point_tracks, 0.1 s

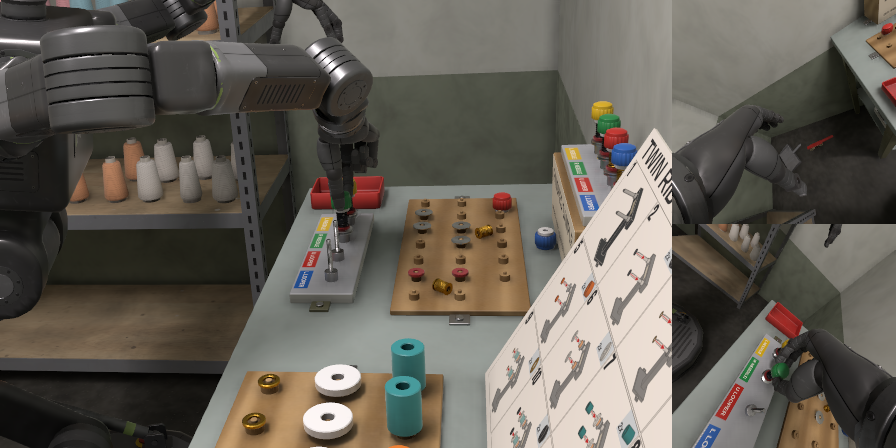R 6 -39 1191, 7 91 42, 9 -42 90, 19, tips 15 30 124, 25 64 125, 6 65 125, -10 42 56, -22 42 51. L -57 -315 1563, 7 92 39, -99 11 -8, 96, tips 15 12 123, 21 -106 124, 4 -106 125, -13 -107 122, -28 -104 102. Base. Camera 508, -7 -92 -39
0: (333.1, 110.6, 1.141)
1: (338.1, 200.6, 1.173)
2: (340.7, 189.2, 1.208)
3: (0.015, 0.030, 0.124)
4: (0.025, 0.064, 0.125)
5: (0.006, 0.065, 0.125)
6: (-0.010, 0.042, 0.056)
7: (-0.022, 0.042, 0.051)
10: (297.7, -21.0, 1.517)
11: (271.2, 50.7, 1.558)
12: (335.4, 44.8, 1.568)
13: (0.015, 0.012, 0.123)
14: (0.021, -0.106, 0.124)
15: (0.004, -0.106, 0.125)
16: (-0.013, -0.107, 0.122)
17: (-0.028, -0.104, 0.102)
base: (0.000, 0.000, 0.000)

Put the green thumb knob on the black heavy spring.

0: (332.7, 110.8, 1.139)
1: (338.0, 198.6, 1.179)
2: (340.7, 191.4, 1.201)
3: (0.017, 0.046, 0.119)
4: (0.023, 0.055, 0.122)
5: (0.006, 0.056, 0.121)
10: (297.8, -21.1, 1.517)
11: (271.2, 50.6, 1.558)
12: (335.5, 44.7, 1.568)
